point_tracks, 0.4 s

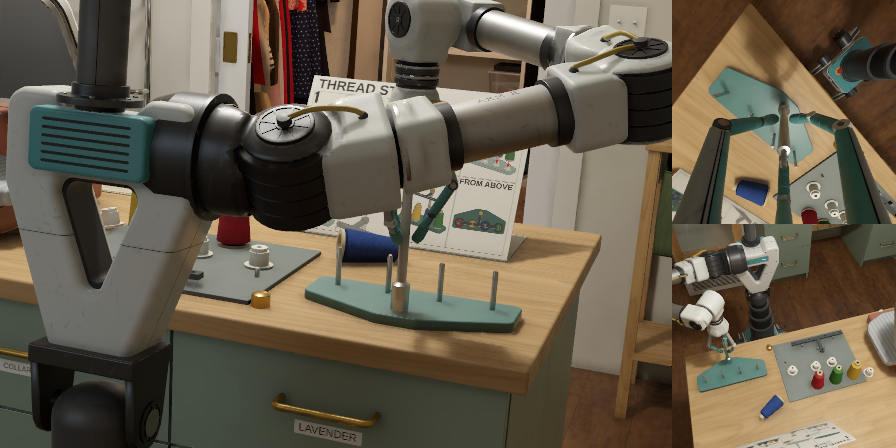R 95 13 1527, -6 97 25, -100 -7 5, 19, tips 0 -16 200, 14 8 200, -14 8 200. Base. Camera 1414, 6 -97 -25
0: (410.3, 146.7, 1.497)
1: (418.1, 233.7, 1.526)
2: (389.6, 231.6, 1.528)
3: (0.000, -0.016, 0.200)
4: (0.014, 0.008, 0.200)
5: (-0.014, 0.008, 0.200)
base: (0.000, 0.000, 0.000)

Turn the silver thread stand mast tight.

0: (410.5, 147.1, 1.497)
1: (410.4, 230.5, 1.543)
2: (397.0, 235.8, 1.510)
4: (0.014, 0.009, 0.200)
